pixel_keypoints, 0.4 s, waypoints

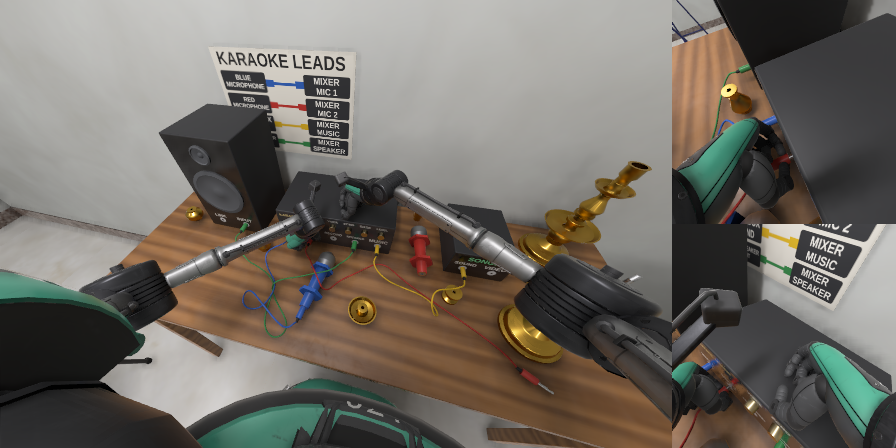R 17 -35 679, -38 65 66, -12 -74 66, 6, tips 20 32 102, 19 62 104, 7 44 72, -10 40 64, -21 39 58. L -79 49 720, 39 39 84, 91 -3 -41, 3, tips 16 -34 107, 18 -58 109, 7 -45 63, -10 -43 56, -22 -42 51. Base. Head 14 45. Camera 596, -1 -67 -74

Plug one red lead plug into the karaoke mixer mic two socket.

R522444522506494513504482522t497495504i499505504m500500500r500500500l500500501 L455495516478516516474516511t506478486i504522485m500500500r500500500l501501501
